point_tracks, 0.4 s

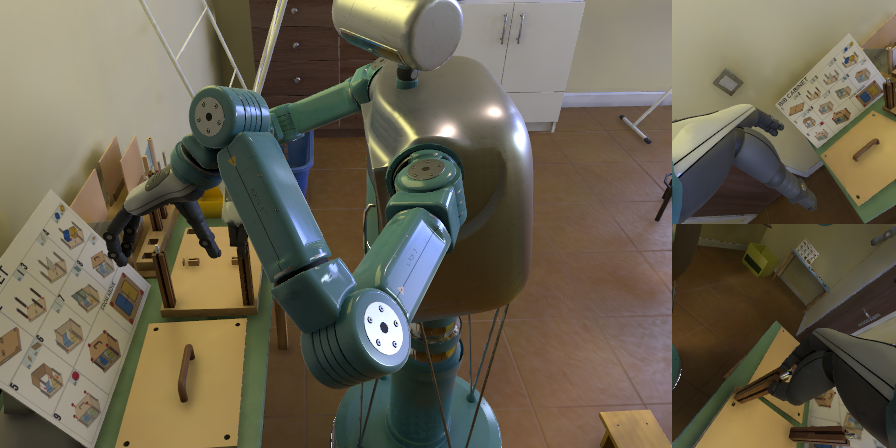R -186 46 1138, -1 83 56, 2 56 -83, 7, tips 15 31 124, 15 62 125, 6 44 63. L -221 36 752, 0 82 57, 100 -2 3, 96, tips 15 12 123, 21 -106 124, 4 -106 125. Base. Camera 1597, -1 -82 -57
0: (236.9, 194.7, 1.071)
1: (242.6, 242.2, 1.150)
2: (241.0, 250.2, 1.127)
3: (0.015, 0.031, 0.124)
4: (0.015, 0.062, 0.125)
5: (0.006, 0.044, 0.063)
10: (150.3, 171.0, 0.683)
11: (211.7, 249.2, 0.753)
12: (123.3, 251.4, 0.750)
13: (0.015, 0.012, 0.123)
14: (0.021, -0.106, 0.124)
15: (0.004, -0.106, 0.125)
base: (0.000, 0.000, 0.000)

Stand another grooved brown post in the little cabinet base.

0: (237.2, 196.8, 1.074)
1: (242.6, 245.0, 1.149)
2: (241.4, 251.0, 1.133)
3: (0.016, 0.046, 0.120)
4: (0.018, 0.048, 0.121)
